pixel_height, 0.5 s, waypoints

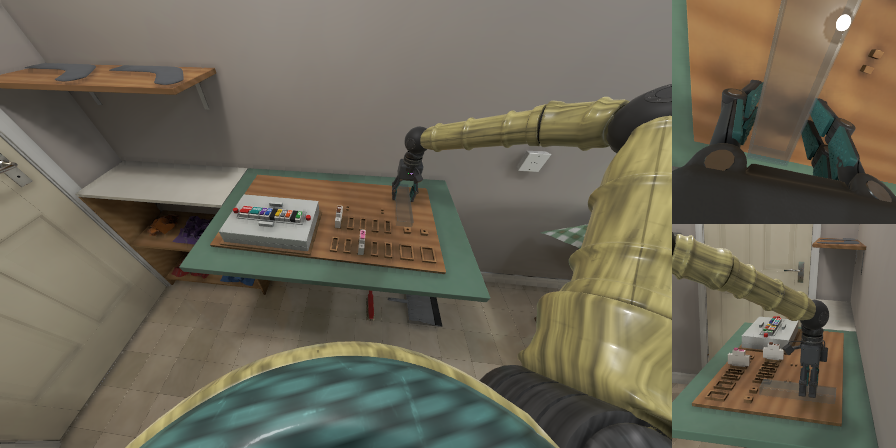R 276 578 727, 0 100 0, -99 0 14, 59. Base. Head -12 46. Camera 627, 0 72 69, 100 0 0

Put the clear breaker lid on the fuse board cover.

R402178128500502500490 B500500500
